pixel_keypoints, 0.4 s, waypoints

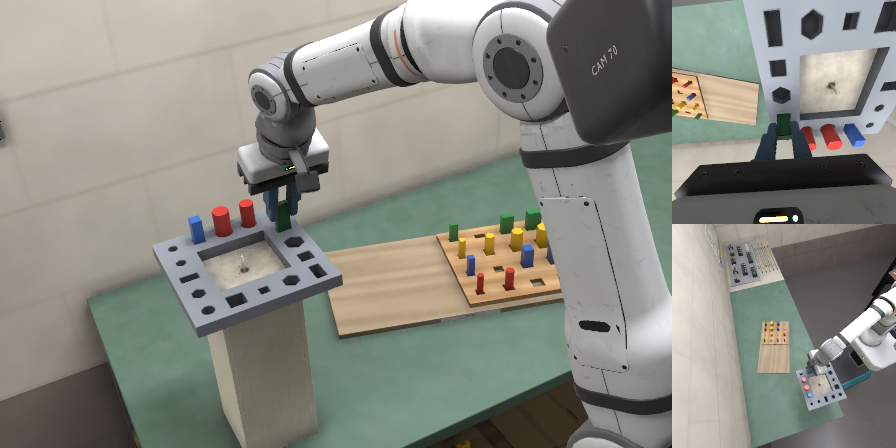R -75 -22 1103, -7 63 77, -89 30 -33, 19. Camera 1738, -7 -82 -56

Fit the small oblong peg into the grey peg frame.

R447392505456477503435487506
